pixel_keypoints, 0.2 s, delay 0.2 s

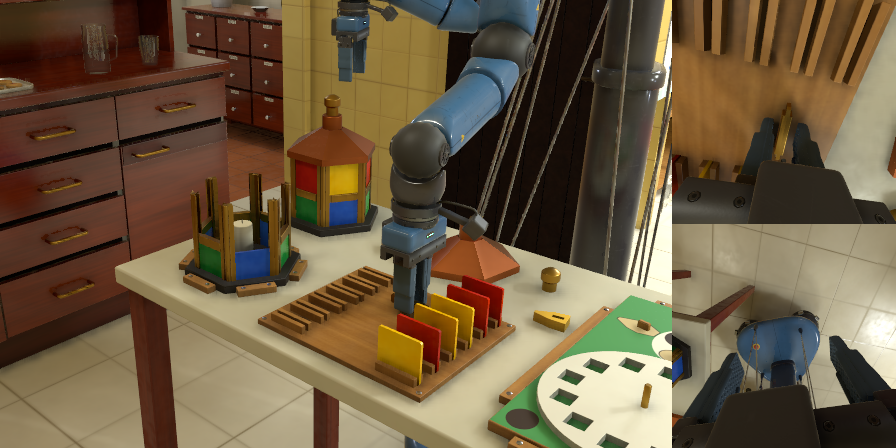R 37 -340 1685, -1 93 38, 31 -36 88, 94. L 108 108 1091, -1 93 38, 63 -29 72, 24. Base. Camera 526, 1 -93 -38

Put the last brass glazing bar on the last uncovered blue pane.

R516189500 L578495500577606492570613508 B500500500
